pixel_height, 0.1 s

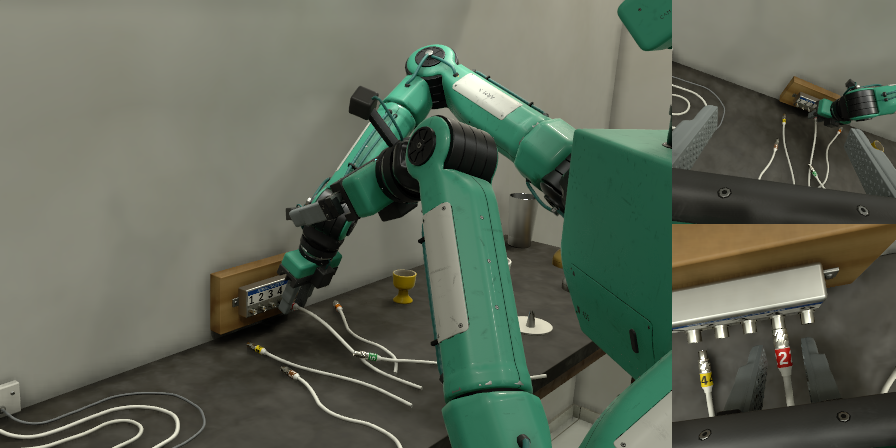R -58 539 1397, -32 91 28, 66 0 75, 30. L 9 225 956, -55 39 74, 68 -31 67, 110. Camera 605, 1 26 96, 100 -4 0

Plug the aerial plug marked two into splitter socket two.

R292303065500500500470 L334194379500500500500
